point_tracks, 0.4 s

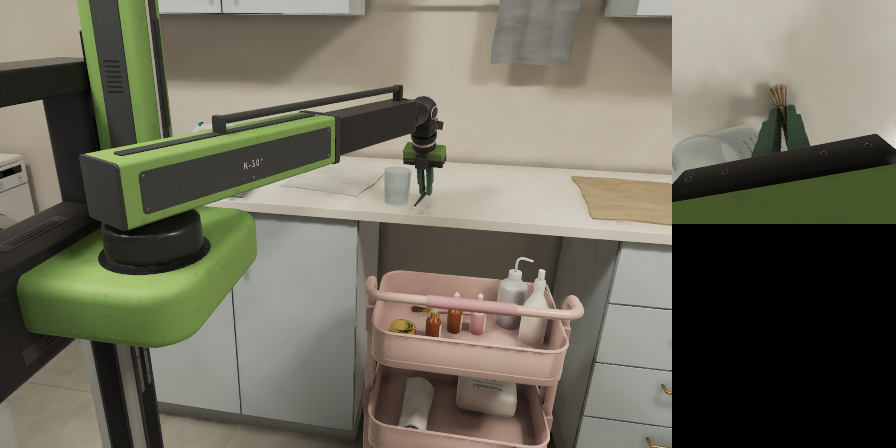R 262 -100 1516, 14 76 63, 91 15 -38, 10. Camera 1408, 1 -93 -37
0: (423.6, 153.7, 1.440)
1: (419.9, 187.9, 1.522)
2: (430.0, 189.2, 1.510)

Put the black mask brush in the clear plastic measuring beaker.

0: (428.9, 145.4, 1.442)
1: (433.6, 171.6, 1.540)
2: (440.3, 172.2, 1.530)
